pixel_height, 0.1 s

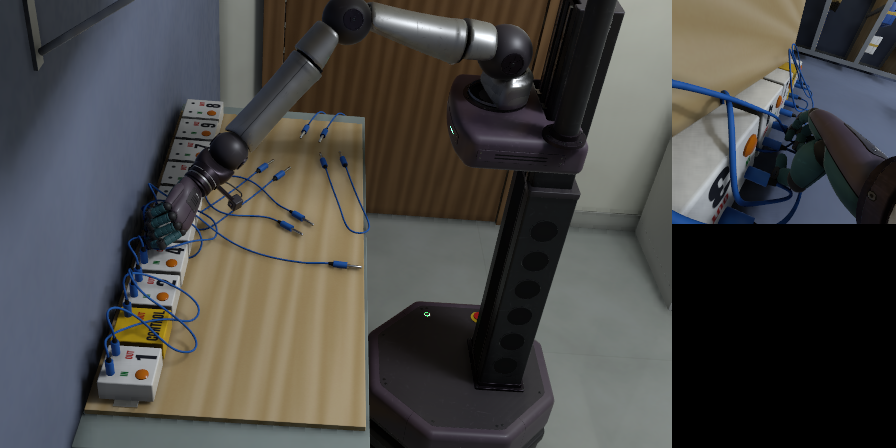R -294 1020 1243, -88 44 -20, 22 0 -98, 11, tips 18 29 107, 17 67 107, 6 44 74, -10 40 65, -22 39 58. Base. Camera 1111, 5 61 79, 100 -7 0

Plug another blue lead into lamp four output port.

R151229101500501498503t500499500i499502500m500500500r500500501l500500501 B500500500
